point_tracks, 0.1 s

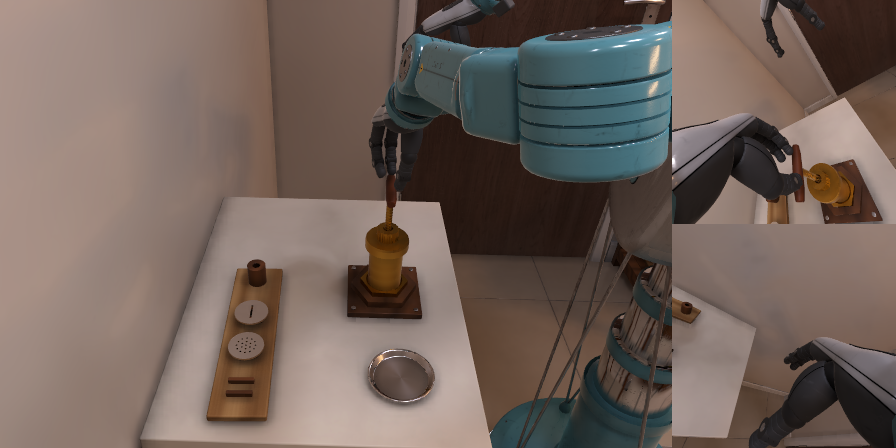R 179 -263 1007, -1 81 58, -90 -26 35, 96, tips 15 -13 123, 21 106 124, 4 106 125. L 83 -72 834, -2 82 57, 35 54 -76, 28, tips 15 -25 124, 24 -68 125, 6 -68 125. Base. Camera 657, 1 -81 -58
0: (445.0, 2.7, 0.938)
1: (469.1, 79.1, 0.987)
2: (405.6, 68.0, 1.027)
3: (0.015, -0.013, 0.123)
4: (0.021, 0.106, 0.124)
5: (0.004, 0.106, 0.125)
10: (398.9, 95.7, 0.765)
11: (399.2, 181.7, 0.815)
12: (385.2, 166.1, 0.852)
13: (0.015, -0.025, 0.124)
14: (0.024, -0.068, 0.125)
15: (0.006, -0.068, 0.125)
base: (0.000, 0.000, 0.000)

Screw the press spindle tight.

0: (445.0, 2.3, 0.937)
1: (469.1, 78.9, 0.986)
2: (405.6, 67.7, 1.027)
3: (0.015, -0.012, 0.123)
10: (398.5, 95.9, 0.766)
11: (403.6, 180.3, 0.820)
12: (379.5, 167.9, 0.849)
13: (0.016, -0.025, 0.124)
